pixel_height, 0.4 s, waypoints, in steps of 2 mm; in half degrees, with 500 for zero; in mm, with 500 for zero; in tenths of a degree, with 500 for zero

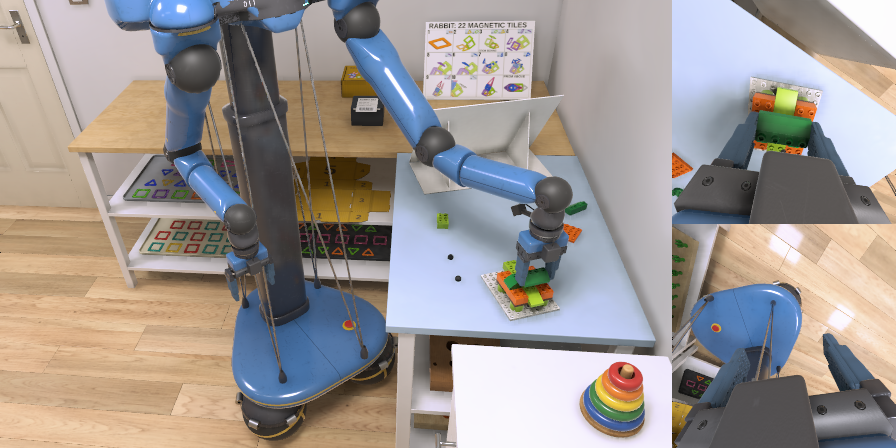R -270 1021 1090, 0 100 0, -83 0 -56, 94. L 412 894 958, 0 100 0, -97 0 -24, 62. Base. Camera 1756, -3 60 80, 100 5 0

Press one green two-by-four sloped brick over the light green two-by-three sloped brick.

R252285367 L533281420500500500490 B500500500
